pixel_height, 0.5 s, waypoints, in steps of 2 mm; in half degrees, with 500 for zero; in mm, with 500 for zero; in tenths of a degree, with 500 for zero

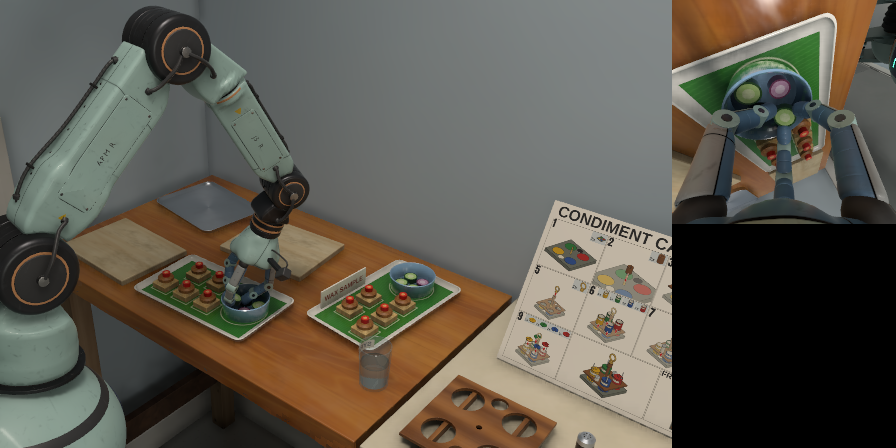R -171 824 1220, -37 93 -6, -92 -37 -14, 22, tips 0 -18 146, 17 10 146, -16 9 146. Base. Camera 1663, 1 48 88, 100 -3 0

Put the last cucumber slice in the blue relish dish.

R235294420501500500505t500496500i503502500m497501500 B500500500
